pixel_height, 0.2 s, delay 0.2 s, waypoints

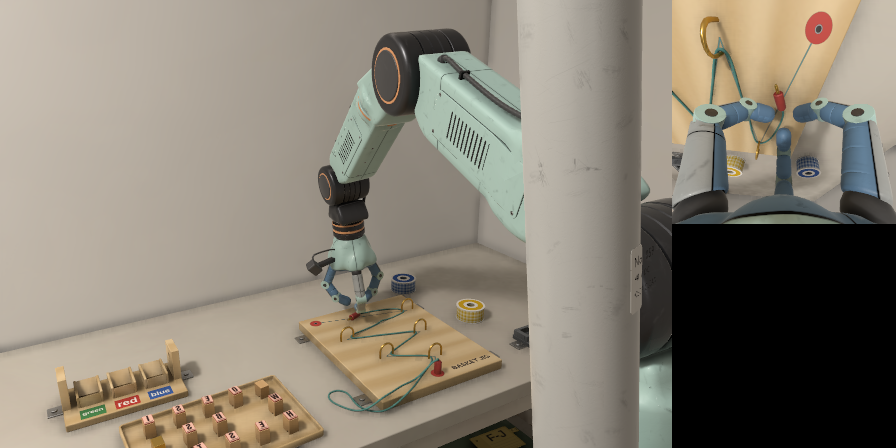R 31 507 1034, 9 100 4, -16 -2 99, 24, tips 0 -20 133, 18 10 132, -17 10 132. Base. Camera 548, -1 31 95, 100 2 0

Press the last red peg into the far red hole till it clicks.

R358305040504540501501t500500500i501500500m499500500 B500500500
